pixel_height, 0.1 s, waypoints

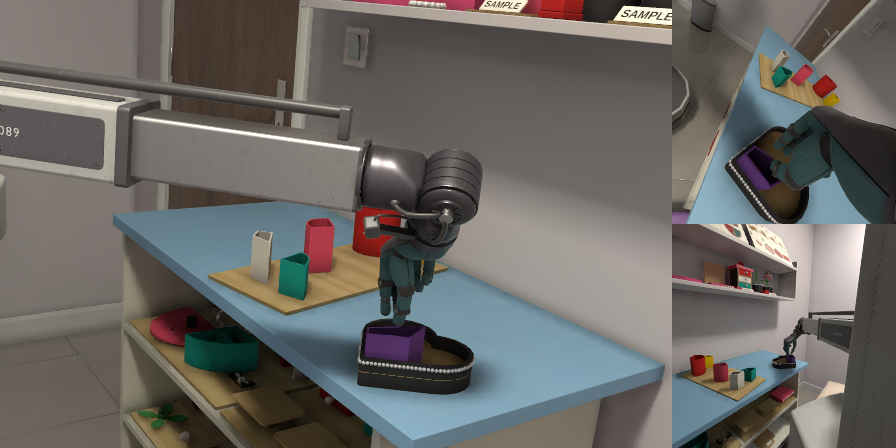R 113 393 1016, 2 100 2, -21 -2 98, 15, tips 15 33 122, 24 62 123, 6 63 123, -8 31 75, -18 32 67. Base. Camera 490, 2 27 96, 100 -8 0

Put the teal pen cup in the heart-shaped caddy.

R389293114500514501501t500499500i500500500m500500500r499501502l500500502 B500499500
